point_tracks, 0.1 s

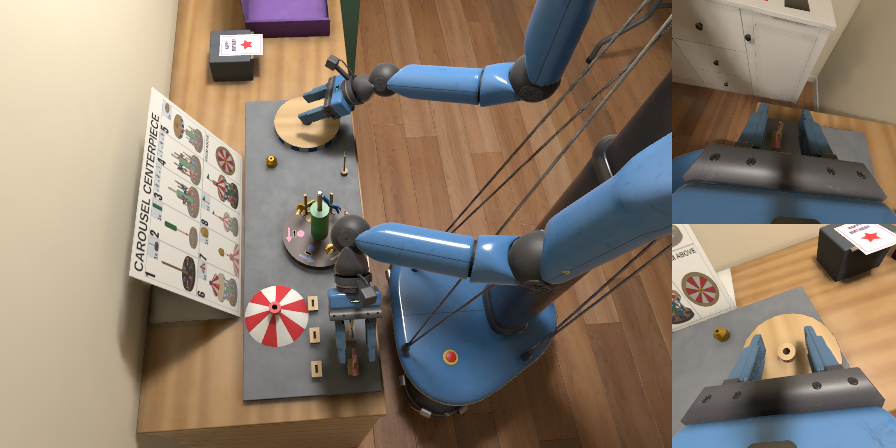R -72 -291 1292, -82 16 54, 14 -87 47, 56. L 38 242 963, 5 99 12, -100 5 -6, 44. Base. Camera 1090, 3 -47 -88
0: (346.5, 92.2, 1.227)
1: (303.7, 118.3, 1.274)
2: (308.7, 94.9, 1.309)
10: (352.7, 290.0, 0.949)
11: (338.5, 354.2, 0.961)
12: (372.6, 351.8, 0.965)
base: (0.000, 0.000, 0.000)

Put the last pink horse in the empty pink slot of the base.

0: (346.4, 92.3, 1.227)
1: (303.7, 118.3, 1.274)
2: (308.7, 94.9, 1.309)
10: (352.2, 292.5, 0.961)
11: (345.6, 355.4, 0.973)
12: (364.5, 354.0, 0.976)
